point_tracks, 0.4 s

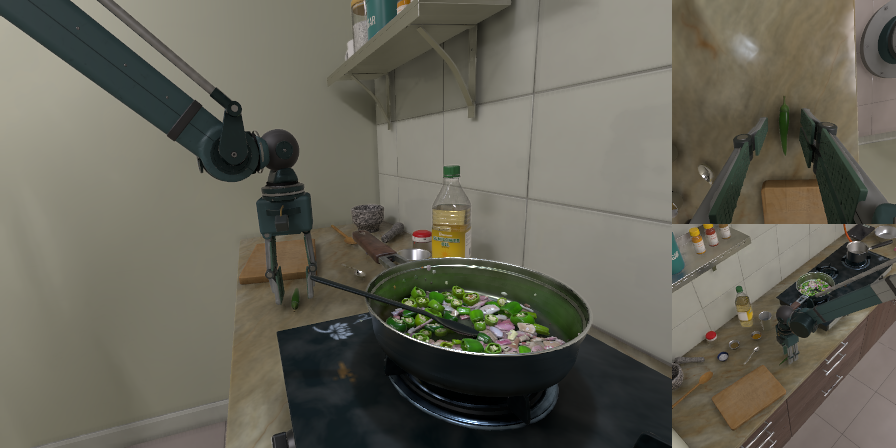R -93 144 737, 8 97 24, -100 8 -2, 56. Camera 345, -8 -97 -24
0: (287.7, 235.8, 0.709)
1: (310.5, 285.3, 0.738)
2: (276.9, 288.3, 0.736)

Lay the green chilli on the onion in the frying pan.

0: (288.5, 241.9, 0.712)
1: (311.0, 291.1, 0.741)
2: (277.5, 293.9, 0.740)
